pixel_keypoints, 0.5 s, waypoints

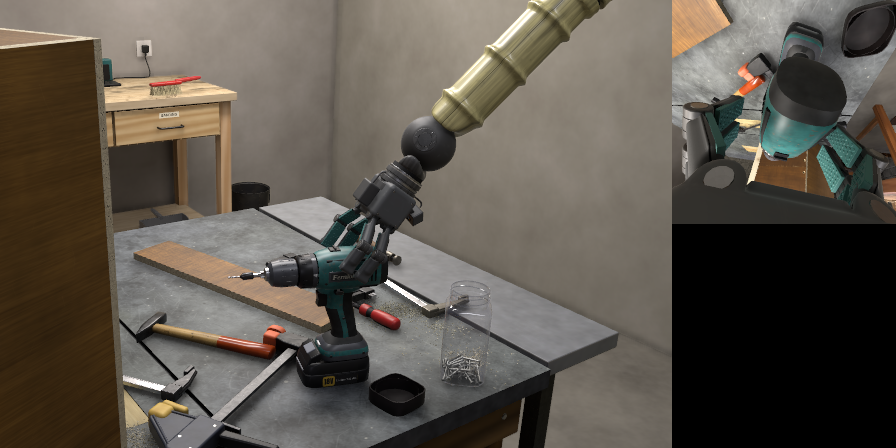R 12 58 1224, -59 80 10, 28 32 -91, 101. Camera 1551, 4 -94 -33

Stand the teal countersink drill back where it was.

R543476502490545502510587502
